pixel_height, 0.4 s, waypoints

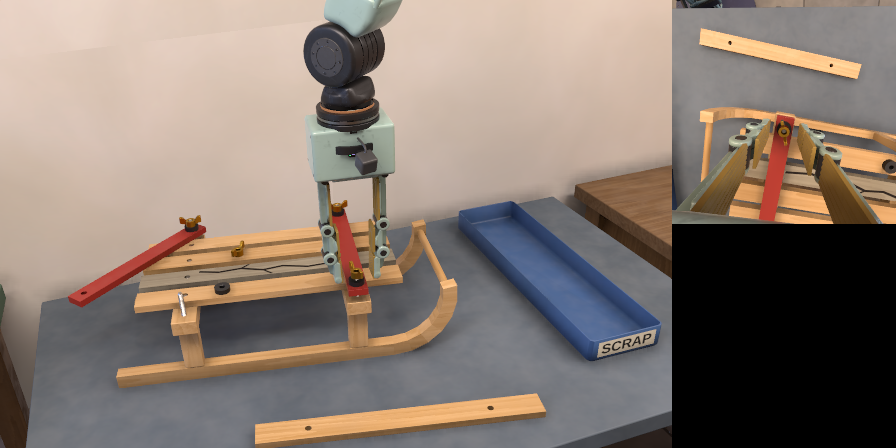R 0 567 929, 0 100 0, -99 0 -16, 48. Base. Camera 764, -3 47 88, 100 5 0

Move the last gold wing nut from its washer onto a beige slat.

R355262197500575500500 B500500500
